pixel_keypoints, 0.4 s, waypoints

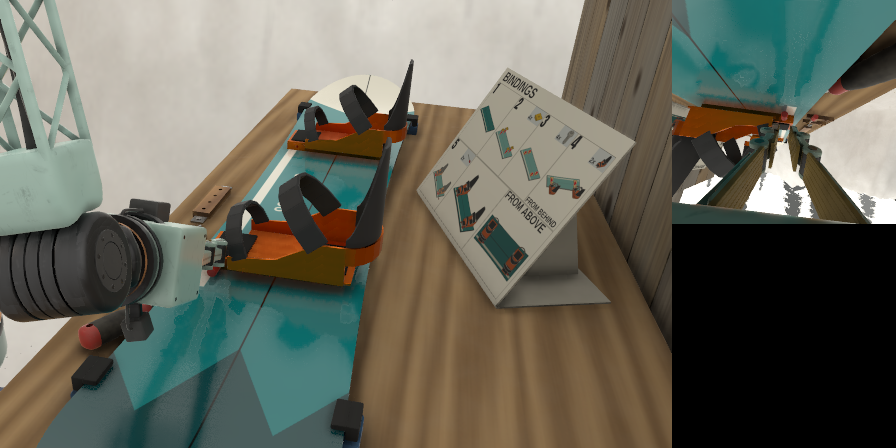R -181 35 845, 13 0 99, -98 -14 13, 20. Base. Camera 483, 7 -89 -46

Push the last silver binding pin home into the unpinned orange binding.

R310507433368509442332500443 B500500500
